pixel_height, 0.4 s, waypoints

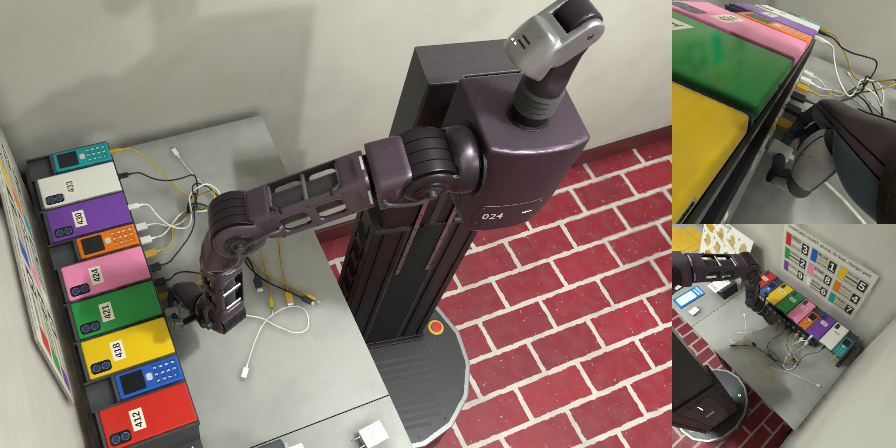R -164 1429 650, -39 92 -12, -37 -3 93, 5, tips 16 26 90, 15 50 92, 5 38 53, -8 36 47, -18 35 43. Base. Camera 1450, 11 84 53, 99 -12 0

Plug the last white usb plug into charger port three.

R172312020500501500508t500495500i499505500m500500500r500500500l500500500
